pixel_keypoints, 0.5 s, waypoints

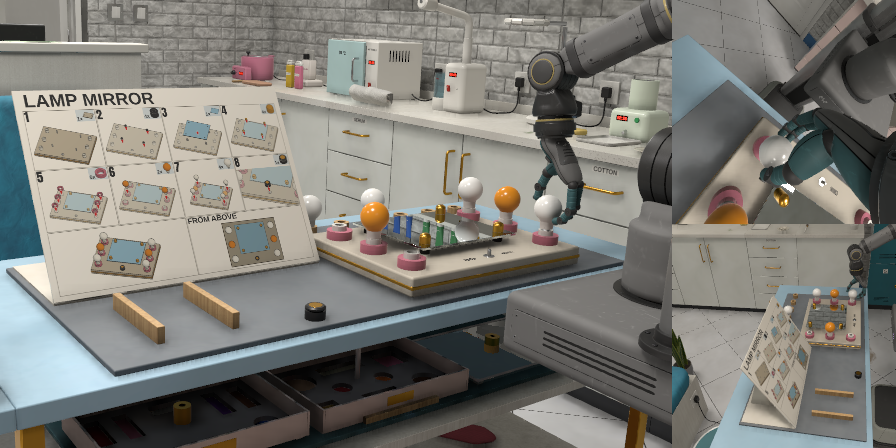R 349 -29 1382, -26 76 60, 42 65 -64, 48, tips 13 9 105, 20 69 106, 5 70 106. Base. Camera 1234, 4 -97 -24

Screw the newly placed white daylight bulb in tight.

R743383500701456498721489503t500506500i500495500m500495500 B500500500
